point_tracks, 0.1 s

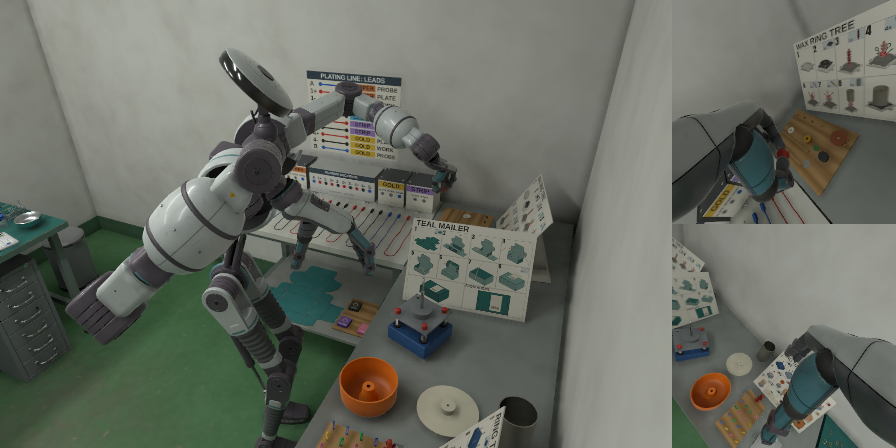R -9 79 961, 4 86 51, 99 2 -11, 119, tips 21 -14 152, 30 130 154, 6 130 155. L 434 -135 1942, -1 81 58, -77 36 -52, 3, tips 24 -41 133, 27 -74 135, 9 -56 78. Base. Camera 1127, -3 -86 -51
0: (327.5, 210.3, 0.900)
1: (296.4, 261.3, 0.968)
2: (364.8, 263.3, 0.953)
3: (0.021, -0.014, 0.152)
4: (0.030, 0.130, 0.154)
5: (0.006, 0.130, 0.155)
10: (445.4, 164.0, 1.872)
11: (439.3, 191.0, 1.936)
12: (443.1, 189.1, 1.948)
13: (0.024, -0.041, 0.133)
14: (0.027, -0.074, 0.135)
15: (0.009, -0.056, 0.078)
base: (0.000, 0.000, 0.000)

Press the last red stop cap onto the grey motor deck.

0: (327.5, 210.3, 0.900)
1: (296.5, 261.3, 0.968)
2: (364.8, 263.3, 0.953)
10: (443.5, 168.3, 1.819)
11: (437.6, 195.6, 1.884)
12: (441.2, 194.0, 1.894)
13: (0.026, -0.050, 0.129)
14: (0.029, -0.065, 0.131)
